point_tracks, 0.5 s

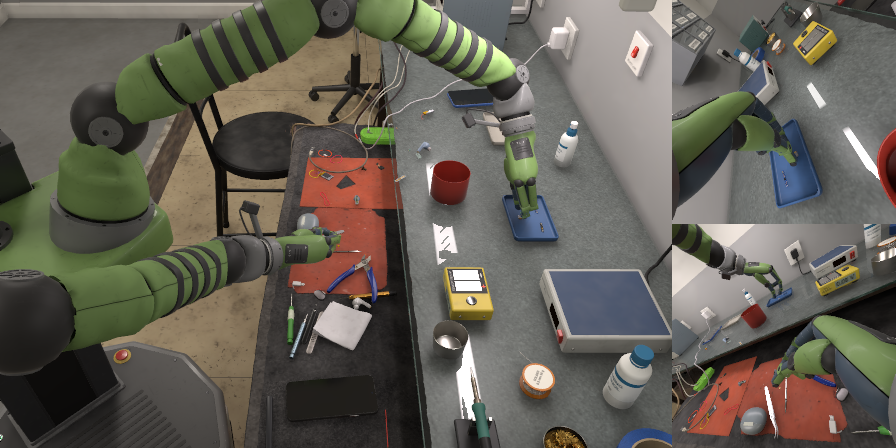R -33 17 1146, 19 -20 96, 97 16 -16, 0, tips 17 34 146, 16 55 144, 6 34 76. L 367 -34 1171, 25 70 67, -6 -68 73, 2, tips 17 -29 146, 15 -58 144, 6 -34 82. Camera 895, 0 -73 -68
0: (302.6, 246.5, 1.031)
1: (312.9, 230.8, 1.148)
2: (322.9, 232.4, 1.144)
3: (0.017, 0.034, 0.146)
4: (0.016, 0.055, 0.144)
5: (0.006, 0.034, 0.076)
10: (517.6, 158.7, 1.091)
11: (518.8, 202.1, 1.179)
12: (522.0, 209.3, 1.163)
13: (0.017, -0.029, 0.146)
14: (0.015, -0.058, 0.144)
15: (0.006, -0.034, 0.082)

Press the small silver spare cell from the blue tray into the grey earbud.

0: (302.4, 246.5, 1.030)
1: (312.7, 230.7, 1.147)
2: (322.8, 232.3, 1.144)
3: (0.016, 0.036, 0.146)
4: (0.016, 0.052, 0.143)
5: (0.006, 0.034, 0.074)
10: (515.5, 167.2, 1.104)
11: (516.8, 209.4, 1.192)
12: (519.9, 216.8, 1.176)
13: (0.016, -0.024, 0.145)
15: (0.006, -0.034, 0.083)
